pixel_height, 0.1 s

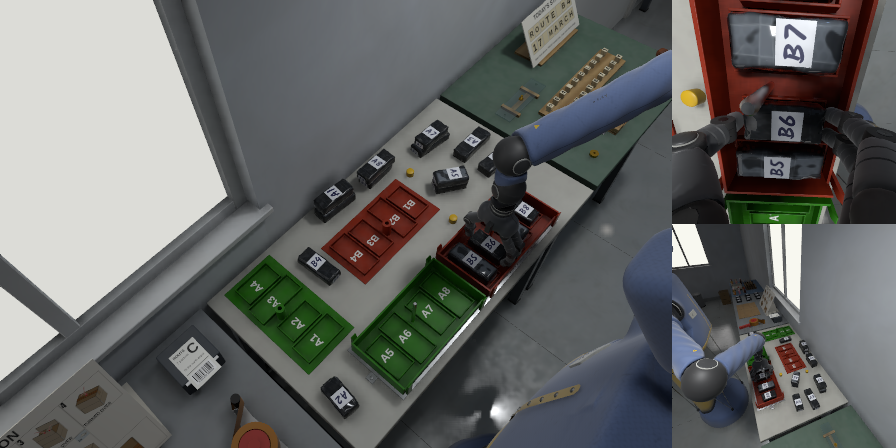R 346 1358 781, 0 100 0, 72 0 -69, 104, tips 0 -64 177, 15 62 178, -15 62 178. Base. Camera 1402, -5 84 54, 100 6 0

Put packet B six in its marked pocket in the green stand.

R488243043500500500503t500499500i500502500m500502500 B500500500
